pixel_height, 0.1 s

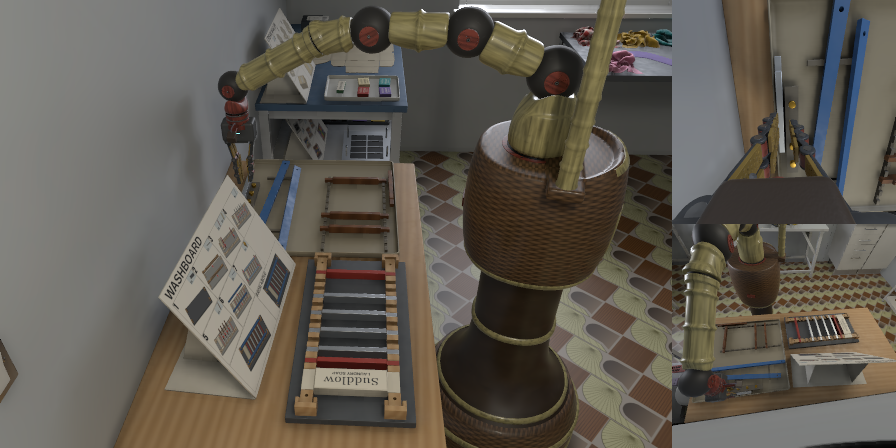R -282 870 1456, 1 100 -1, 100 -1 -4, 17. Base. Camera 950, -1 59 81, 100 1 0

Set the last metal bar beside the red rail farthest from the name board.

R243178062501500501500 B500500500
